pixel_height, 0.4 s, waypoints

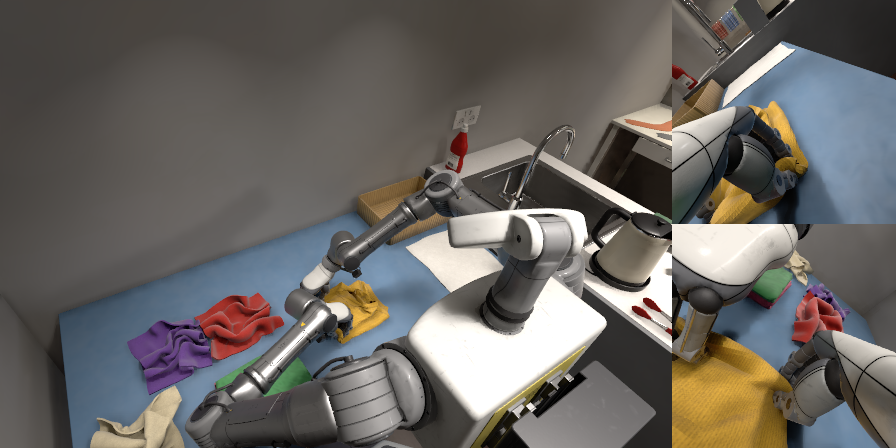R -9 1064 817, 1 100 1, -85 2 -52, 3, tips 18 46 131, 24 65 135, 6 64 136, -11 59 132. L 67 1059 704, 4 100 3, -85 5 -52, 6, tips 17 -40 134, 25 -61 135, 6 -62 134, -11 -59 132. Base. Camera 1081, 4 66 75, 100 -5 0

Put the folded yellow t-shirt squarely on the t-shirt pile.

R317297042500499500497t501519492i498483494m500491496r500499500 L340328047499500499494t503473489i497515494m500507498r500500499 B500500500
